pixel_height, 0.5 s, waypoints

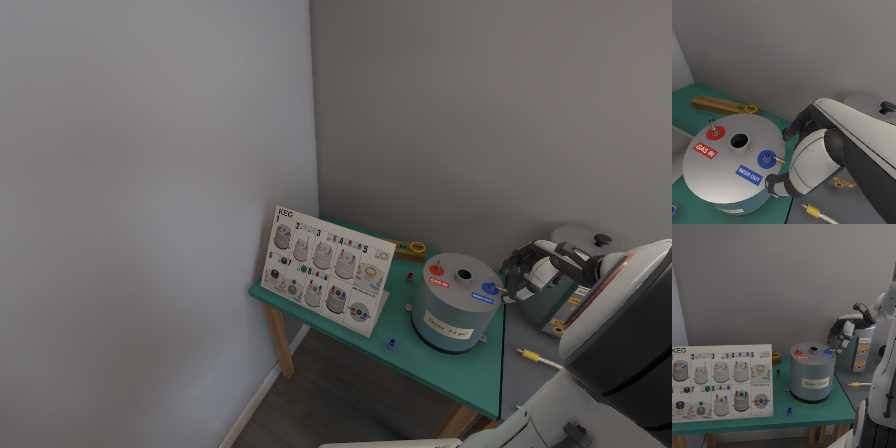R 437 540 453, -39 91 16, 37 -1 93, 47, tips 21 18 177, 21 112 176, 9 62 106, -14 57 94, -30 56 85. Base. Camera 787, 0 61 79, 100 0 0

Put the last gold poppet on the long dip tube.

R505282243500500500477t501515479i503478481m500500500r500500500l501499500 B500500500
